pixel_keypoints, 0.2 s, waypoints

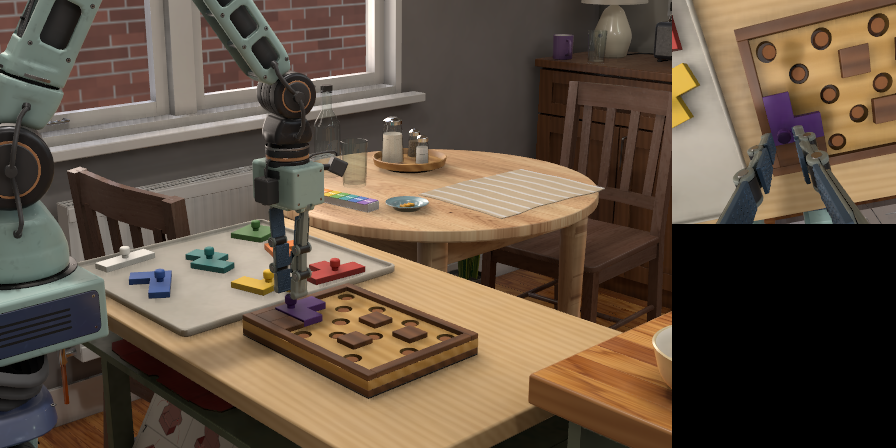R -68 85 1467, 1 96 28, 68 20 -71, 25. Base. Camera 578, -1 -96 -29

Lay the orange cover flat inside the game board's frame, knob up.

R450442527441552525463561528 B500500500
